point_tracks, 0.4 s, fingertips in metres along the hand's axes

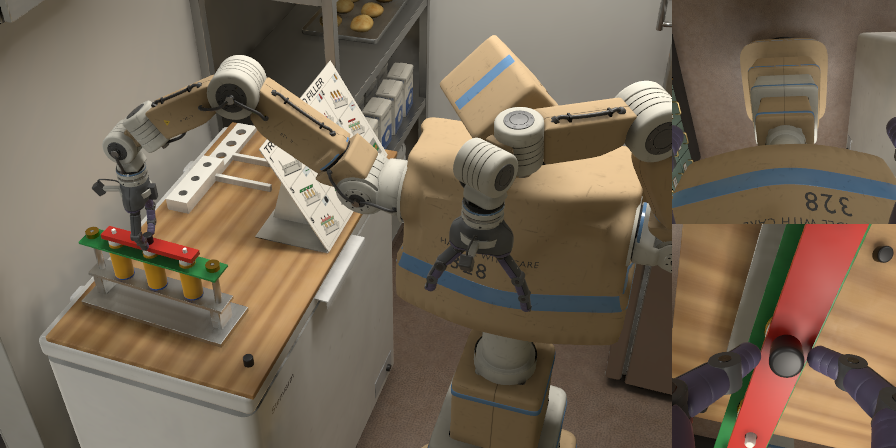R -390 26 1864, 5 78 63, 12 -63 77, 29, tips 0 -23 146, 0 23 146. L 217 106 1378, 5 78 63, -93 -19 31, 126, tips 0 75 146, 0 -74 147. Base. Camera 1390, -5 -78 -63
0: (135.4, 189.0, 1.789)
1: (143.0, 243.2, 1.845)
2: (149.7, 227.9, 1.883)
3 thumb: (0.000, -0.023, 0.146)
4 index: (0.000, 0.023, 0.146)
10: (480.5, 231.7, 1.303)
11: (430.7, 282.4, 1.401)
12: (524.5, 302.5, 1.356)
13 thumb: (0.000, 0.075, 0.146)
14 index: (0.000, -0.074, 0.147)
base: (0.000, 0.000, 0.000)

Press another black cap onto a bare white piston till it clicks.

0: (132.6, 176.9, 1.773)
1: (139.4, 232.7, 1.828)
2: (147.2, 215.6, 1.870)
3 thumb: (0.000, -0.026, 0.146)
4 index: (0.000, 0.026, 0.146)
10: (480.6, 231.7, 1.303)
11: (430.8, 282.5, 1.401)
12: (524.5, 302.5, 1.356)
